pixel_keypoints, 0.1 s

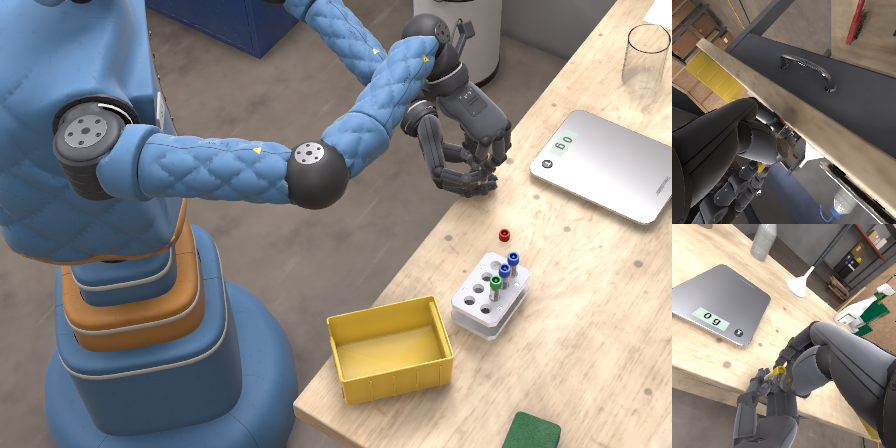R 233 -110 1759, 8 62 78, 71 52 -48, 8, tips 16 34 123, 25 60 125, 6 56 124, -13 41 58. L 249 -79 1802, 94 23 -23, 29 -91 28, 0, tips 27 -50 119, 25 -61 123, 6 -33 82, -13 -48 117. Camera 1409, -7 -62 -78

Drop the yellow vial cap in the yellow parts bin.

R648315500641391499652398502t502514496i499492498m500493497r500500500 L581402500654416501651437500t499485491i499513495m500495510r501509494
